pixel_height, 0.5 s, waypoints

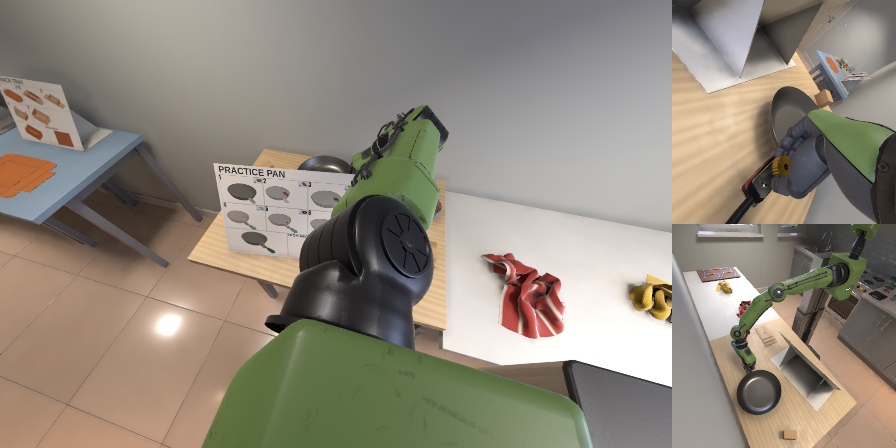R 102 629 662, 6 97 25, -99 8 -8, 25, tips 14 24 124, 24 63 126, 6 65 125, -10 41 58. Base. Head -74 56. Camera 700, 0 83 56, 100 0 0

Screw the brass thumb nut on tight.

R361174072461589510485t504509498i499493498m500497499r500501498 B500500500
